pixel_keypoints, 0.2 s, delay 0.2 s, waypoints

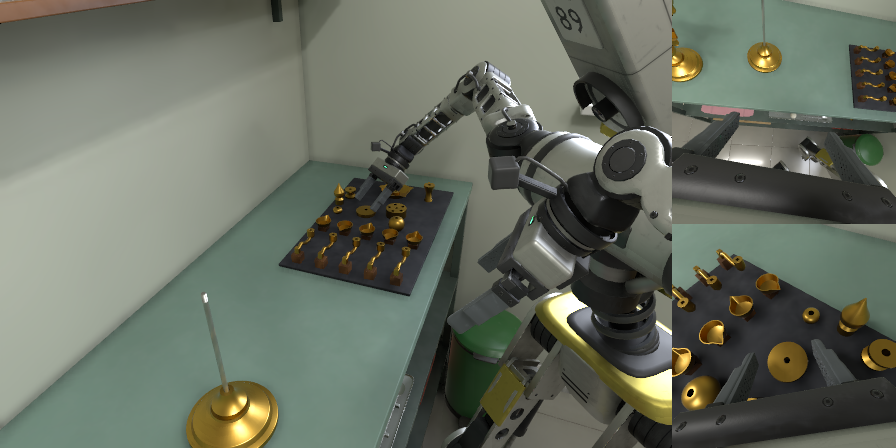R 88 -65 1296, -61 79 7, -48 -44 76, 70. L 161 74 523, -47 57 67, 50 -46 74, 110. Base. Camera 665, -3 -86 -52

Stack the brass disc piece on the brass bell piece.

R556424510539484509522465508 L722507500653551500622647501 B500500500
